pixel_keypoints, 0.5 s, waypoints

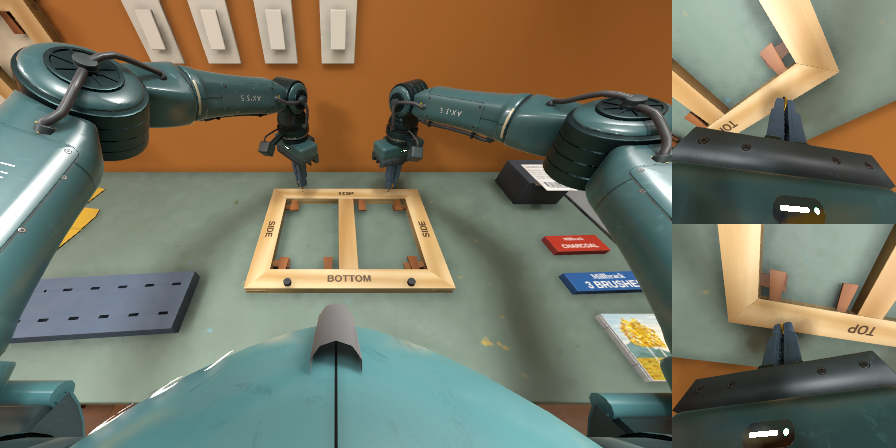R 148 -112 606, 1 68 73, -92 28 -26, 3. L -93 -116 604, 1 67 74, -67 -55 51, 3. Base. Head 0 47. Camera 1218, 0 -68 -73

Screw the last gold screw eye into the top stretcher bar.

R562376506555438503551440507 L459377514464437509467440516 B500500500
